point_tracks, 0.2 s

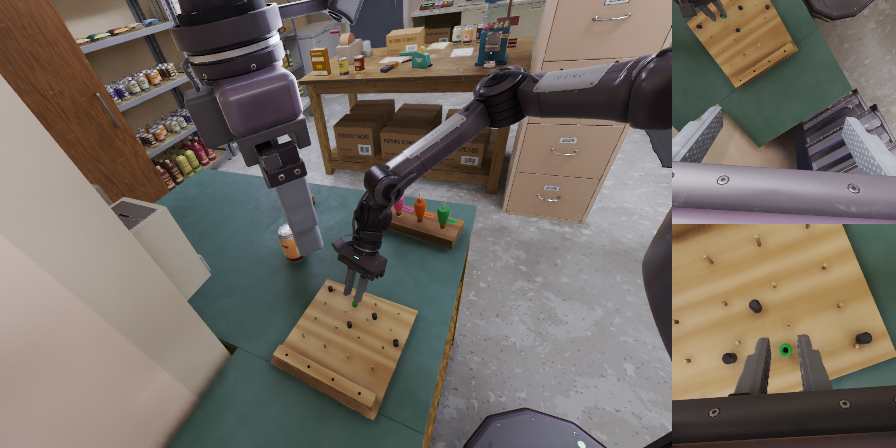R 42 173 753, -20 92 33, -70 -37 62, 24. L -46 -21 291, 17 75 64, 39 55 -74, 110. Base. Camera 677, -17 -75 -64
0: (363.4, 249.5, 0.714)
1: (358.7, 297.5, 0.739)
2: (345.7, 288.3, 0.767)
10: (240.7, 66.4, 0.214)
11: (308.8, 241.7, 0.243)
12: (271.1, 172.6, 0.340)
base: (0.000, 0.000, 0.000)

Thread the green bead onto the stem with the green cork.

0: (363.1, 252.1, 0.717)
1: (358.4, 299.7, 0.743)
2: (345.4, 290.6, 0.770)
10: (241.4, 65.7, 0.214)
11: (309.5, 241.0, 0.243)
12: (271.6, 172.1, 0.340)
